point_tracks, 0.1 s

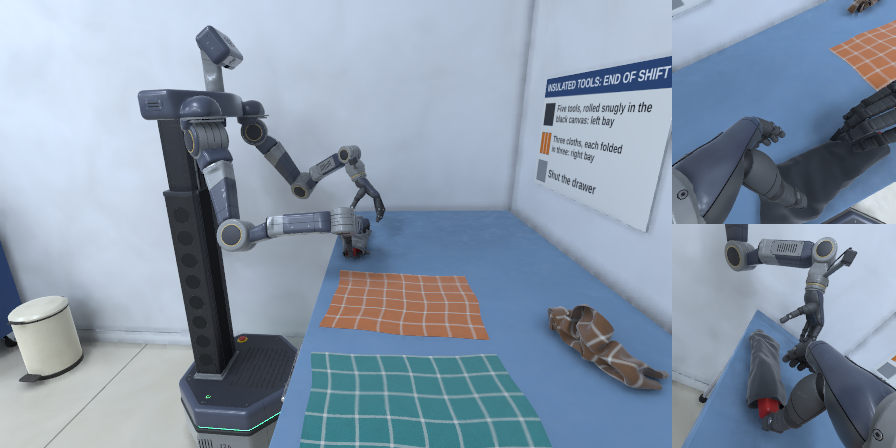R 59 58 1177, 15 71 69, 21 -71 68, 85, tips 15 -4 124, 21 97 126, 4 97 125, -13 98 122, -28 98 106. L 105 -33 1313, -26 97 2, -96 -26 9, 90, tips 15 6 125, 21 -99 126, 4 -99 126, -12 -99 122, -28 -98 106. Base. Camera 1282, -4 -95 -30
0: (348.0, 214.3, 1.094)
1: (349.9, 252.6, 1.142)
2: (355.3, 229.0, 1.213)
3: (0.015, -0.004, 0.124)
4: (0.021, 0.097, 0.126)
5: (0.004, 0.097, 0.125)
6: (-0.013, 0.098, 0.122)
7: (-0.028, 0.098, 0.106)
10: (372.0, 182.6, 1.311)
11: (349.2, 210.2, 1.318)
12: (378.0, 217.8, 1.308)
13: (0.015, 0.006, 0.125)
14: (0.021, -0.099, 0.126)
15: (0.004, -0.099, 0.126)
16: (-0.012, -0.099, 0.122)
17: (-0.028, -0.098, 0.106)
base: (0.000, 0.000, 0.000)

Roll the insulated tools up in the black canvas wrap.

0: (348.0, 213.3, 1.103)
1: (349.8, 251.3, 1.151)
2: (355.2, 228.1, 1.222)
3: (0.015, -0.003, 0.124)
7: (-0.028, 0.099, 0.105)
10: (372.0, 182.6, 1.311)
11: (349.2, 210.2, 1.318)
12: (377.9, 217.8, 1.308)
13: (0.015, 0.005, 0.125)
17: (-0.027, -0.099, 0.105)
